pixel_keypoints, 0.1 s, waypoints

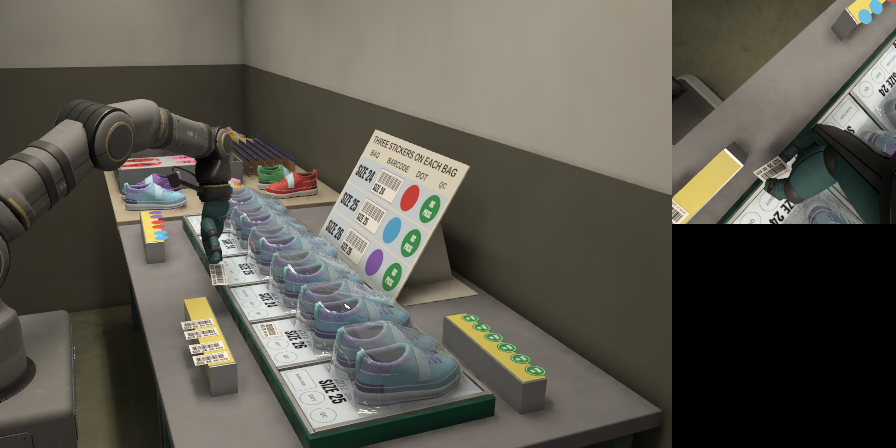R -219 70 1228, 24 84 -49, -21 54 82, 11, tips 12 22 104, 13 55 105, 6 37 62. Base. Camera 505, 1 -95 -30

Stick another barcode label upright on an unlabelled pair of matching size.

R370476503380548501379563504t500500500i501500500m500500500 B520568500
